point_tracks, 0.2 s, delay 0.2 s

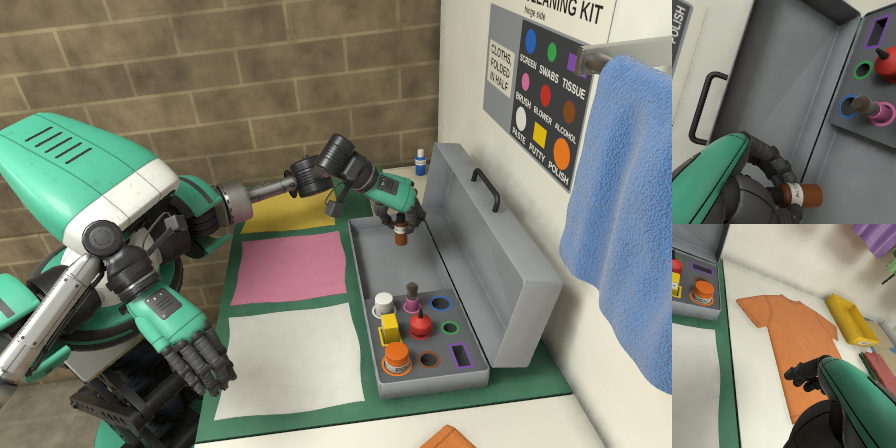R -203 203 703, 10 83 54, 82 24 -52, 96, tips 15 -12 123, 21 106 124, 4 106 125, -13 107 122, -28 104 102. L 135 2 982, 22 54 81, -94 -10 32, 20, tips 15 -28 124, 24 -62 125, 7 -64 126, -10 -43 56, -22 -42 51. Base. Camera 707, -10 -83 -55
0: (176.6, 299.1, 0.638)
1: (174.0, 344.4, 0.733)
2: (226.3, 375.0, 0.673)
3: (0.015, -0.012, 0.123)
4: (0.021, 0.106, 0.124)
5: (0.004, 0.106, 0.125)
6: (-0.013, 0.107, 0.122)
7: (-0.028, 0.104, 0.102)
10: (393.1, 189.7, 0.884)
11: (390.5, 223.1, 0.988)
12: (409.3, 224.9, 0.976)
13: (0.015, -0.028, 0.124)
14: (0.024, -0.062, 0.125)
15: (0.007, -0.064, 0.126)
16: (-0.010, -0.043, 0.056)
17: (-0.022, -0.042, 0.051)
base: (0.000, 0.000, 0.000)

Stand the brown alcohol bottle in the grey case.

0: (176.7, 299.4, 0.637)
1: (174.1, 344.6, 0.733)
2: (226.4, 375.2, 0.673)
10: (397.1, 213.2, 0.803)
11: (401.7, 247.3, 0.903)
12: (414.2, 249.7, 0.893)
13: (0.016, -0.041, 0.121)
14: (0.023, -0.056, 0.124)
15: (0.006, -0.057, 0.124)
17: (-0.021, -0.041, 0.052)
